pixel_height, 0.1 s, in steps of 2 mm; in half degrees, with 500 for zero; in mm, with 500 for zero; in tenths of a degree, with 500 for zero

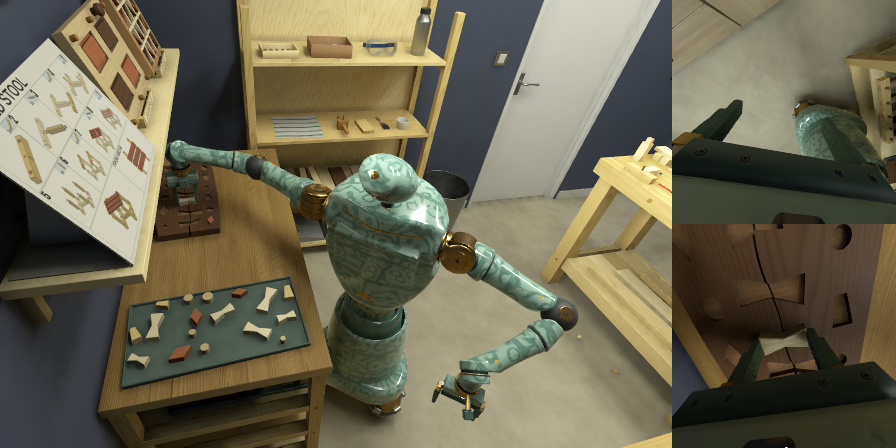R -518 954 1239, 0 100 0, 94 0 35, 61. L 455 1168 549, 0 100 0, -90 0 43, 110. Base. Camera 1869, 5 64 76, 100 -8 0

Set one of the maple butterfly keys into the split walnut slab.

R186199453500500500490 L453406351 B500500500
